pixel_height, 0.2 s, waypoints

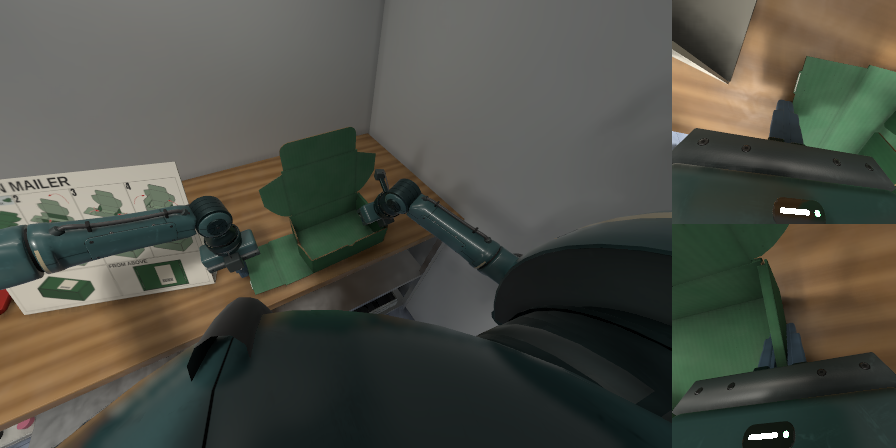R 96 524 468, -25 85 46, 89 1 46, 9. L -235 524 282, -1 100 0, 89 1 46, 0. Base. Head -20 50. Camera 546, 0 76 64, 100 0 0

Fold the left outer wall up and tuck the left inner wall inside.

R365220004501500501499 L244264044500500499501 B500500500 E500500
